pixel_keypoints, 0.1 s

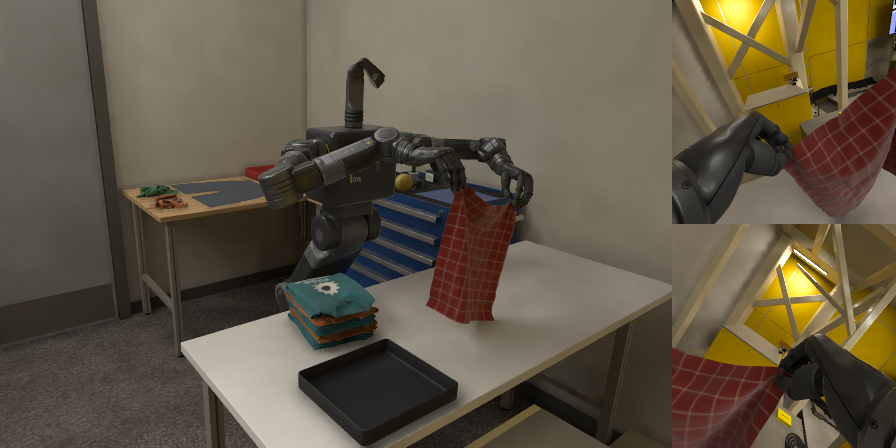R 301 -94 1235, 49 86 -16, 57 -45 -69, 0, tips 15 43 123, 21 55 125, 4 50 126, -12 47 122, -28 49 109. L 503 -61 1429, -18 94 -28, -57 13 81, 0, tips 15 -45 122, 21 -55 126, 4 -54 124, -13 -51 122, -27 -52 109. Base. Camera 1482, 2 -96 -29

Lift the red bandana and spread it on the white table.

R596386501617451500622445499t501513495i499491497m500494497r500501500 L676403494674463498683461493t502491496i499510496m500501499r500500500l500500500 B500500500
